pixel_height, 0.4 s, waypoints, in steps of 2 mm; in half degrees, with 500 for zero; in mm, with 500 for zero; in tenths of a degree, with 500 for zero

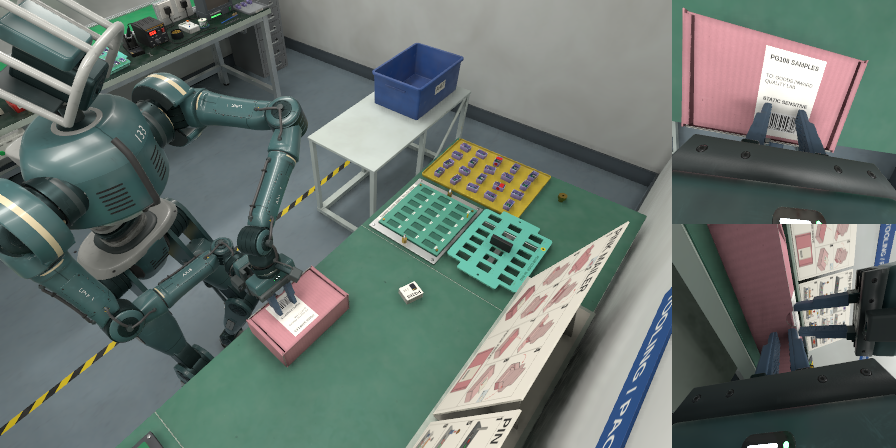R -219 908 574, 72 9 -69, 7 -100 -5, 14. L -176 878 534, 18 97 -17, -69 0 -72, 35. Base. Camera 1755, -4 74 67, 100 6 0

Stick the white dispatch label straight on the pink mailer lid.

R271297424500500500501 L278298436501500501500
